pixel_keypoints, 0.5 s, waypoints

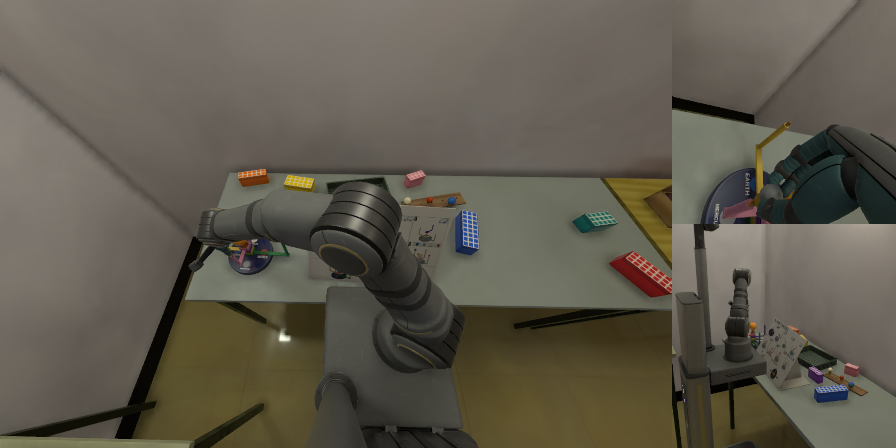R -311 71 630, 3 60 80, -73 -53 43, 12, tips 13 24 105, 18 49 106, 3 49 105. Base. Camera 752, 0 -52 -86

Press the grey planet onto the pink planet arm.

R370501520393542520389536512t502514496i499488495m500498499
